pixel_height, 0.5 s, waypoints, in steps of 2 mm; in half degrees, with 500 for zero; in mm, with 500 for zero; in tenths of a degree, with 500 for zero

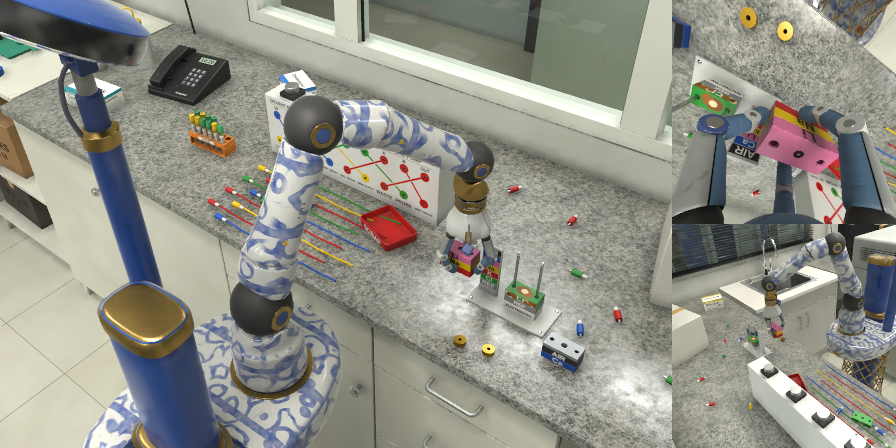R 214 1013 1076, 1 100 0, -77 1 64, 38, tips 0 -27 145, 24 14 146, -23 13 146. Base. Camera 2036, -3 64 77, 100 5 0

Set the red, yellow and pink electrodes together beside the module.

R448291467500500500485t500513495i479491490m521491491 B500500500
